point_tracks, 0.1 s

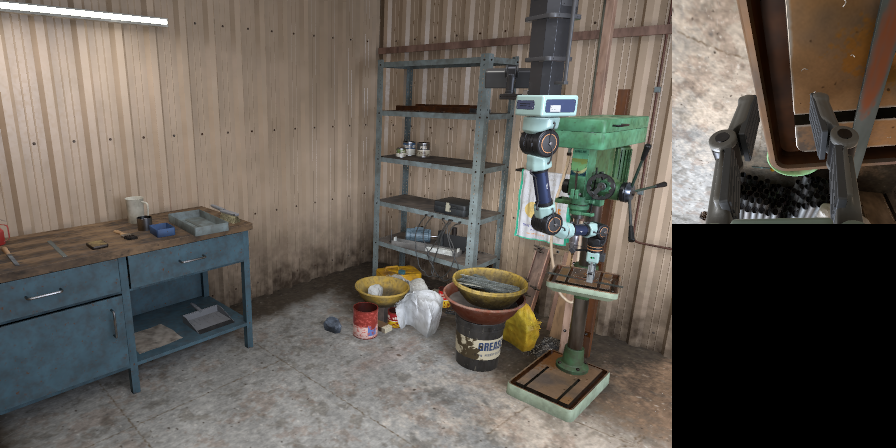R 1189 252 2298, 0 96 26, 57 -22 79, 40. Base. Camera 874, 0 -97 -26
0: (592.9, 252.6, 2.266)
1: (588.3, 278.9, 2.274)
2: (590.4, 275.1, 2.321)
base: (0.000, 0.000, 0.000)

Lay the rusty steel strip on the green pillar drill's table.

0: (591.7, 251.3, 2.224)
1: (587.0, 278.1, 2.231)
2: (589.2, 274.3, 2.279)
